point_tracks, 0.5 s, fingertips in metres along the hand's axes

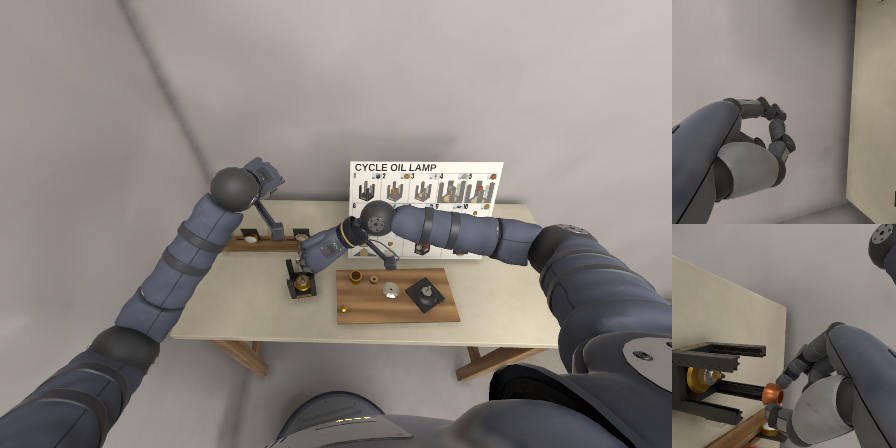R -67 88 648, -45 15 88, -69 56 -45, 7, tips 15 32 124, 15 63 125, 7 45 64, -10 43 57, -22 42 52. L -195 -79 638, -53 15 83, -61 62 -50, 0, tips 32 -78 95, 28 -109 121, 5 -40 64, -10 -38 59, -22 -37 55. Camera 708, 0 -63 -78
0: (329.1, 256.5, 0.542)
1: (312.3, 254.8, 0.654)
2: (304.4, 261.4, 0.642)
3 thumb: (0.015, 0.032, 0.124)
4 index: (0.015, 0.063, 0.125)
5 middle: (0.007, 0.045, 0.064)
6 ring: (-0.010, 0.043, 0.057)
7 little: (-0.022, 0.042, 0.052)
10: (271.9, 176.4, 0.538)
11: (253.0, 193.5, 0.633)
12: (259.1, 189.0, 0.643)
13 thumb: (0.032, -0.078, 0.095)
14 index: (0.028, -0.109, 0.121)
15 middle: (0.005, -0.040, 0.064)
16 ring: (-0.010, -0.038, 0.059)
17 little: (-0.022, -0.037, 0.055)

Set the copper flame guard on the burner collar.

0: (320.2, 262.3, 0.568)
1: (301.3, 263.0, 0.673)
2: (296.2, 268.6, 0.663)
3 thumb: (0.015, 0.035, 0.123)
4 index: (0.016, 0.059, 0.124)
5 middle: (0.007, 0.044, 0.066)
6 ring: (-0.010, 0.042, 0.059)
7 little: (-0.021, 0.041, 0.054)
10: (271.8, 176.4, 0.538)
11: (252.9, 193.5, 0.633)
12: (259.0, 189.0, 0.643)
13 thumb: (0.033, -0.078, 0.094)
14 index: (0.029, -0.110, 0.121)
15 middle: (0.005, -0.040, 0.065)
16 ring: (-0.010, -0.037, 0.059)
